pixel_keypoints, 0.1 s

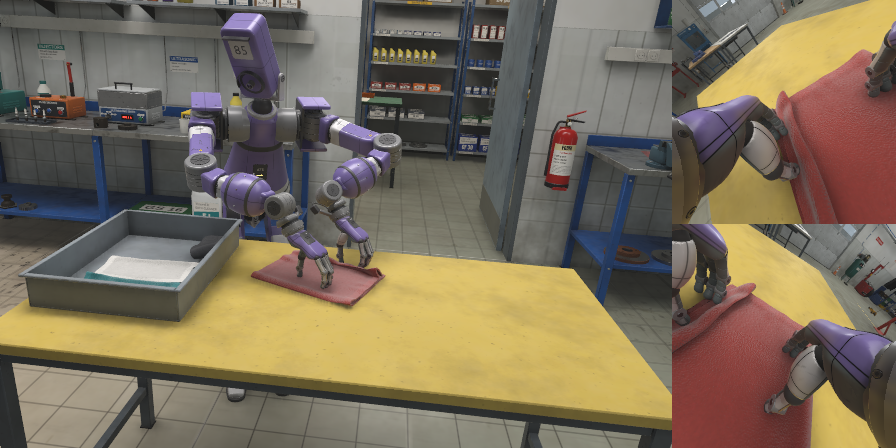R -62 149 1461, -2 93 35, 85 21 -49, 79, tips 15 -1 125, 21 94 126, 4 94 125, -12 95 122. L 46 118 1575, -8 97 25, -87 -19 45, 49, tips 16 -15 124, 21 -78 125, 4 -78 125, -13 -79 122. Base. Camera 1453, 5 -94 -33

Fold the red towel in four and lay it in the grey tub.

R476521497462574496491587496t500500500i500500500m500500500r500500500 L518501501505554500523560502t499500500i500500500m500500500 B500500500
